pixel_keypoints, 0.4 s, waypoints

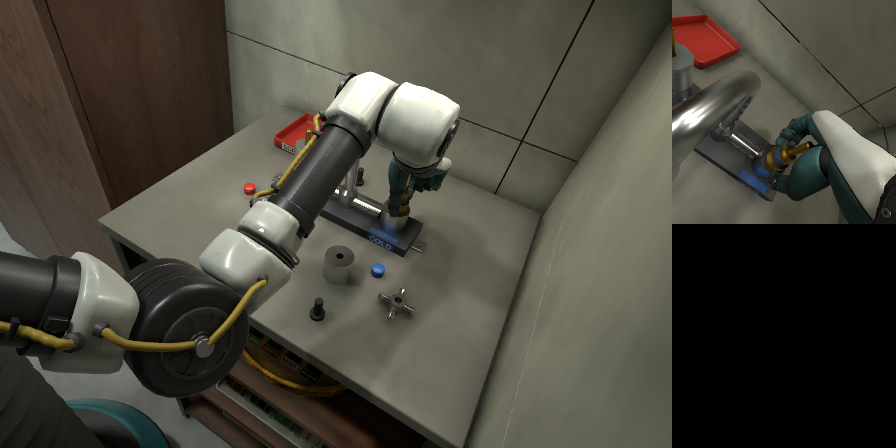R 102 -39 655, -11 71 70, 43 -60 67, 36, tips 14 22 124, 25 73 126, 6 73 126, -9 41 58, -22 41 53. Base. Camera 500, 11 -71 -70

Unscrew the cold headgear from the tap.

R580367504545466518577458489t500500500i500499500m500499500r500500502l500499501 B500500500
